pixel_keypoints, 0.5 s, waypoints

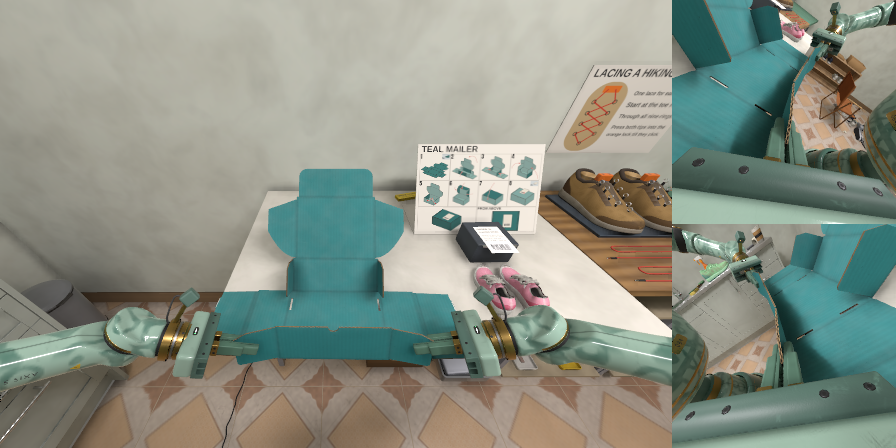R 166 241 475, -91 26 32, 21 -37 91, 2. L -169 245 482, 90 26 34, 23 36 -90, 3. Base. Head 0 38. Camera 1394, 0 -79 -61

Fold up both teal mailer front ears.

R638653459575671520577667505 L360655465423673523420669507 B500500500 E500501
